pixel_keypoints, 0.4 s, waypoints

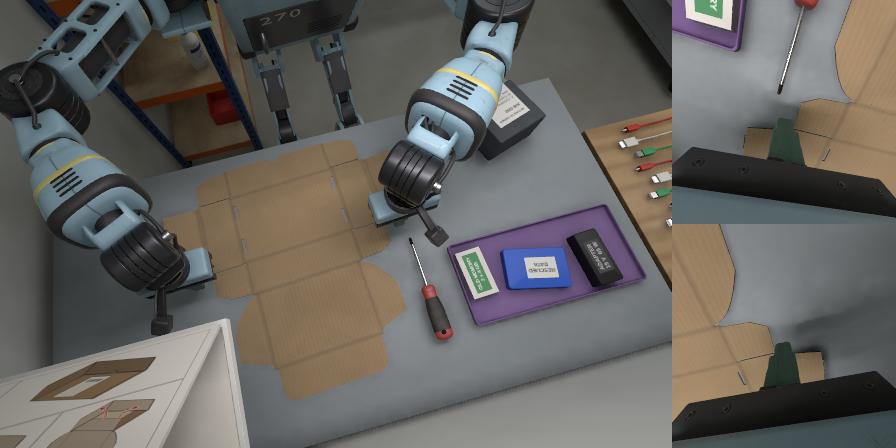R -260 112 667, -1 33 94, -95 29 -11, 0. L 122 -8 693, 8 30 95, -95 32 -2, 0. Base. Camera 703, -4 -32 -95

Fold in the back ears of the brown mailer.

R339575521371590518360595518 L565466520553502516566497516 B500500500
